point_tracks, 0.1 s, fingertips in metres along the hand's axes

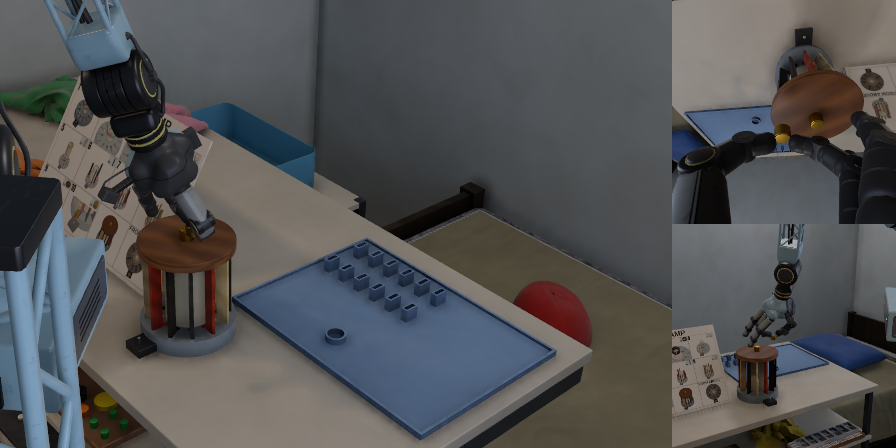R -218 0 1591, 27 68 68, -56 -46 69, 14, tips 0 -22 158, 30 95 176, 0 16 161, -30 96 176. Base. Camera 1053, 5 -86 -51
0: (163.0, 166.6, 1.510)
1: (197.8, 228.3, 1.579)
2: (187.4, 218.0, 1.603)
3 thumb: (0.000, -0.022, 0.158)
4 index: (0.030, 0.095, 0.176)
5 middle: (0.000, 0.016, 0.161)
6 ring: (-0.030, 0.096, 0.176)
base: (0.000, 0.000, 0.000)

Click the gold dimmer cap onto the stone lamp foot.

0: (133.7, 176.5, 1.501)
1: (166.9, 235.5, 1.577)
2: (160.3, 229.6, 1.590)
3 thumb: (0.000, -0.019, 0.156)
4 index: (0.030, 0.099, 0.174)
5 middle: (0.000, 0.012, 0.158)
6 ring: (-0.030, 0.099, 0.174)
